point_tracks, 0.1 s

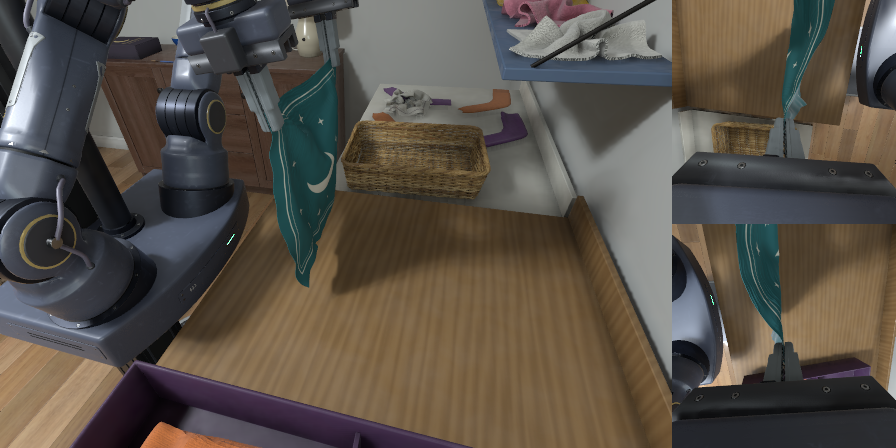R -81 -129 445, 24 70 67, 94 0 -34, 2. L -7 -294 645, 16 87 47, -94 0 34, 2. Base. Camera 515, -4 -78 -62
0: (227.3, 11.9, 0.364)
1: (262.2, 119.1, 0.449)
2: (277.7, 117.4, 0.441)
10: (318.5, -20.4, 0.589)
11: (325.2, 59.8, 0.649)
12: (336.6, 58.0, 0.642)
base: (0.000, 0.000, 0.000)

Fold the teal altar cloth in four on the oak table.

0: (227.4, 12.0, 0.364)
1: (262.8, 119.2, 0.448)
2: (277.1, 117.7, 0.441)
10: (318.5, -20.4, 0.589)
11: (325.6, 59.8, 0.648)
12: (336.1, 58.1, 0.641)
